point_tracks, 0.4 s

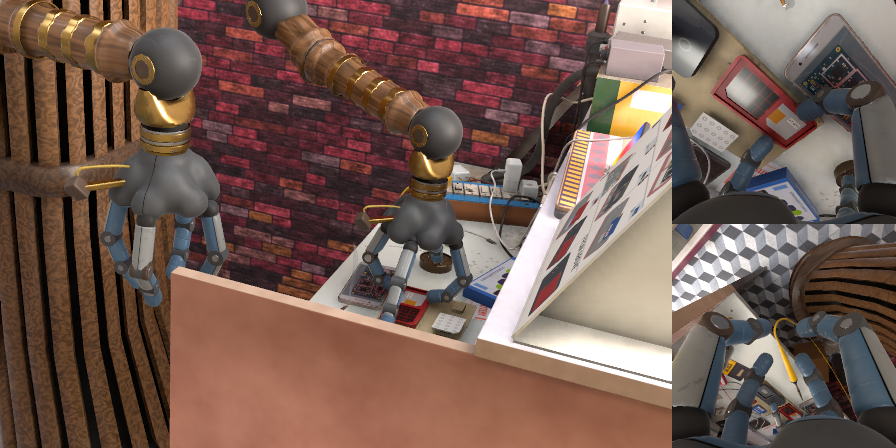R -219 71 1162, -9 90 42, 21 -39 90, 50, tips 0 -35 179, 35 0 178, 0 34 179, -34 0 179. L 126 118 1501, -9 91 39, -93 -23 30, 46, tips 0 33 163, 143 0 159, 0 -33 162, -142 0 161. Base. Camera 739, 8 -91 -41
0: (164.0, 192.4, 1.112)
1: (152.6, 291.2, 1.131)
2: (173.4, 266.8, 1.194)
3: (0.000, -0.035, 0.179)
4: (0.035, 0.000, 0.178)
5: (0.000, 0.034, 0.179)
6: (-0.034, 0.000, 0.179)
10: (421.1, 228.3, 1.454)
11: (392.6, 289.7, 1.512)
12: (430.8, 299.7, 1.491)
13: (0.000, 0.033, 0.163)
14: (0.143, 0.000, 0.159)
15: (0.000, -0.033, 0.162)
16: (-0.142, 0.000, 0.161)
base: (0.000, 0.000, 0.000)

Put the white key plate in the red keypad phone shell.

0: (164.0, 192.4, 1.112)
1: (152.7, 291.1, 1.132)
2: (173.4, 266.9, 1.193)
4: (0.034, 0.001, 0.179)
5: (0.001, 0.034, 0.178)
10: (422.9, 223.4, 1.449)
11: (394.0, 285.2, 1.506)
12: (432.8, 295.1, 1.486)
14: (0.145, 0.000, 0.157)
16: (-0.146, 0.000, 0.157)
